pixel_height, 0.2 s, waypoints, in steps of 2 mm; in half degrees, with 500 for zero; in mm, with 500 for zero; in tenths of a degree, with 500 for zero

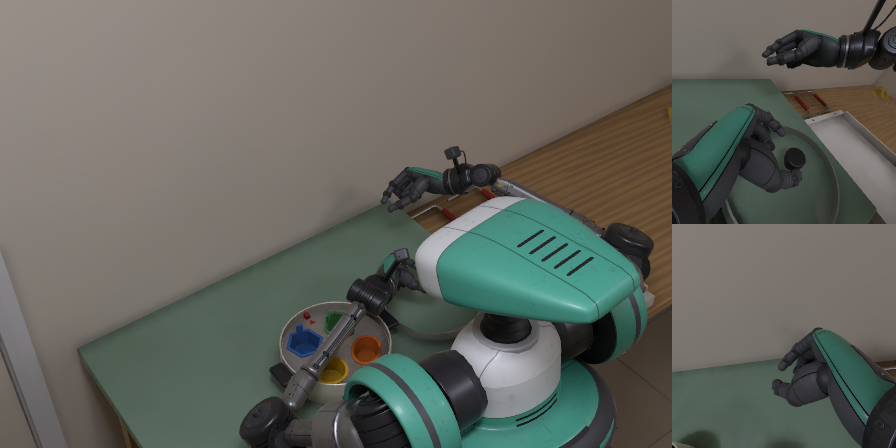R 94 1287 1584, -77 53 -36, -43 -1 90, 5, tips 15 32 124, 16 62 126, 6 43 74, -10 40 66, -21 39 60. L 156 1350 1412, 77 57 30, 36 0 -93, 35, tips 15 -12 124, 15 -82 125, 7 -43 74, -10 -40 66, -21 -39 60. Base. Camera 2286, -1 65 76, 100 2 0

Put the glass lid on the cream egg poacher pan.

R389202500500500500501t500500500i500500500m500500500l500500500 L427280461500500500496t500496500i500503500r500500500l501500499 B500500500
